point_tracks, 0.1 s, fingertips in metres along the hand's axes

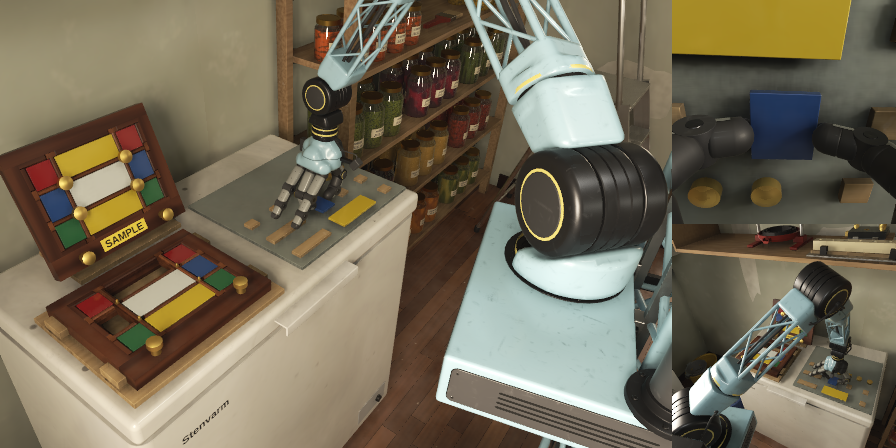R -39 -51 1392, -7 83 55, -60 40 -69, 39, tips 0 -33 158, 30 124 157, 0 30 160, -30 124 157. Base. Camera 1649, 4 -81 -58
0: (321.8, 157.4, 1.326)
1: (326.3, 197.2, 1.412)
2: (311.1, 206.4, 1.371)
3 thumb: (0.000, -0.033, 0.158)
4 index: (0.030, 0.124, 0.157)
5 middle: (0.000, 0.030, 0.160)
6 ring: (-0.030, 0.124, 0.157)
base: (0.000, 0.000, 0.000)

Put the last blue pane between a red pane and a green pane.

0: (322.0, 156.1, 1.325)
1: (324.4, 197.4, 1.406)
2: (313.1, 204.2, 1.375)
3 thumb: (0.000, -0.022, 0.154)
4 index: (0.030, 0.116, 0.163)
5 middle: (0.000, 0.014, 0.153)
6 ring: (-0.030, 0.117, 0.163)
